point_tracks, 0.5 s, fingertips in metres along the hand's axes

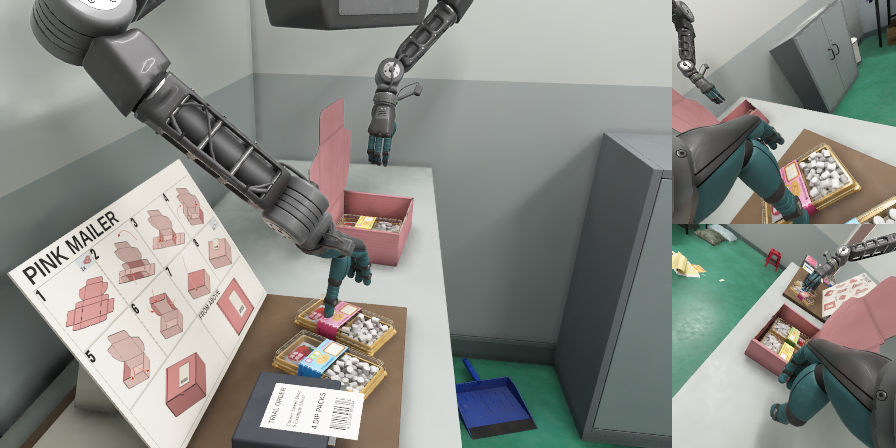R 133 -179 1427, 2 85 53, -27 51 -81, 31, tips 15 24 124, 21 70 125, 3 69 125, -13 71 122. L 19 116 888, 3 89 46, -55 40 -74, 96, tips 15 9 124, 21 -102 125, 4 -102 125, -12 -103 121. Base. Camera 1358, 1 -92 -40
0: (385.4, 114.4, 1.364)
1: (385.8, 153.0, 1.448)
2: (382.1, 160.8, 1.406)
3 thumb: (0.015, 0.024, 0.124)
4 index: (0.021, 0.070, 0.125)
5 middle: (0.003, 0.069, 0.125)
6 ring: (-0.013, 0.071, 0.122)
10: (344.9, 229.1, 0.833)
11: (327.1, 309.9, 0.845)
12: (363.8, 275.9, 0.930)
13 thumb: (0.015, 0.009, 0.124)
14 index: (0.021, -0.102, 0.125)
15 middle: (0.004, -0.102, 0.125)
16 ring: (-0.012, -0.103, 0.121)
base: (0.000, 0.000, 0.000)

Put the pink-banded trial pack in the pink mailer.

0: (385.4, 114.4, 1.364)
1: (385.8, 153.0, 1.448)
2: (382.1, 160.7, 1.407)
3 thumb: (0.015, 0.023, 0.124)
6 ring: (-0.013, 0.072, 0.122)
10: (346.2, 242.0, 0.841)
11: (327.4, 321.5, 0.854)
12: (366.1, 287.7, 0.937)
15 middle: (0.004, -0.103, 0.125)
